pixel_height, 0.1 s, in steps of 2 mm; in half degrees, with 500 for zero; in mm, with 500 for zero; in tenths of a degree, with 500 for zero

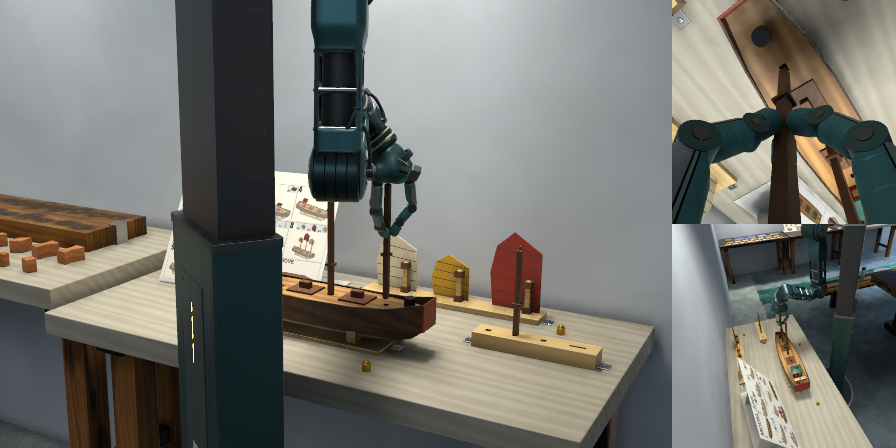R 99 400 1607, 0 100 -1, -100 1 4, 7, tips 0 -11 153, 10 5 152, -12 7 153. Base. Camera 1377, 0 24 97, 100 0 0

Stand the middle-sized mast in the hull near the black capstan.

R387231485500500500493t499509496i492496496m510491494 B500500500
